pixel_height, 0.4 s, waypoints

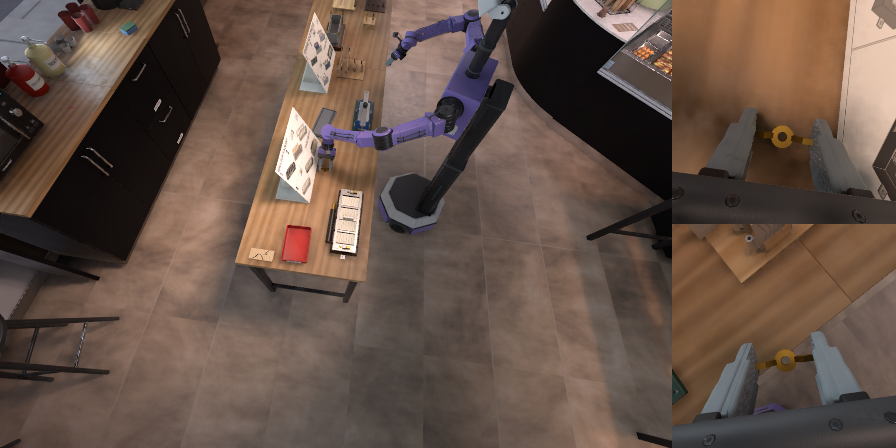R 396 1197 1711, -38 88 29, 60 0 80, 49. L -11 1344 968, -9 88 -47, -98 0 17, 49. Base. Camera 1367, 4 91 42, 100 -4 0

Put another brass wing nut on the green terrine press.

R384066171500483500490 L324159097500500500490 B500500500
